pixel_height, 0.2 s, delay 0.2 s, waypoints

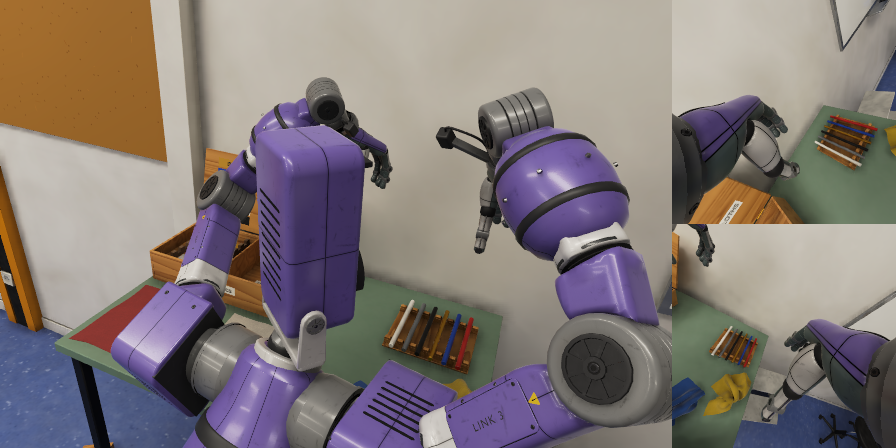R 265 329 647, 0 100 0, 54 0 84, 96, tips 15 -12 123, 21 106 124, 4 106 125, -13 107 122. L 98 387 948, 6 100 1, -82 6 -57, 53, tips 15 -13 124, 21 -81 125, 4 -82 125, -12 -82 122. Base. Camera 787, 3 46 89, 100 -6 0

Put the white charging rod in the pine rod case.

R490230459500500500500 L380212336501532495469t500485500i500515500m500516500r500515500 B500500500
